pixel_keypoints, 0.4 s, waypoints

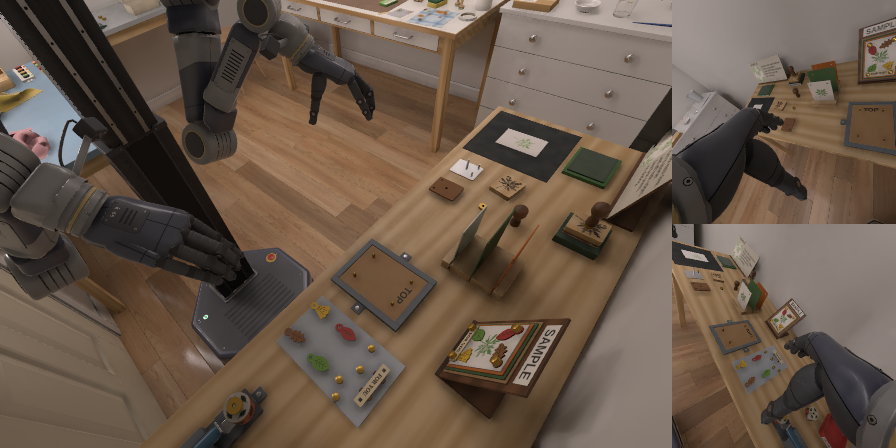R -198 46 482, 23 54 81, 96 1 -28, 96, tips 15 -12 123, 21 106 124, 4 106 125, -13 107 122, -28 104 102. L 10 -223 688, 14 71 69, -99 6 15, 96, tips 15 12 123, 21 -106 124, 4 -106 125, -13 -107 122, -28 -104 102. Base. Camera 1484, -11 -62 -77

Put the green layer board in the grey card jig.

R305475498330544498397548498 L495247498476343498531334498 B547603485
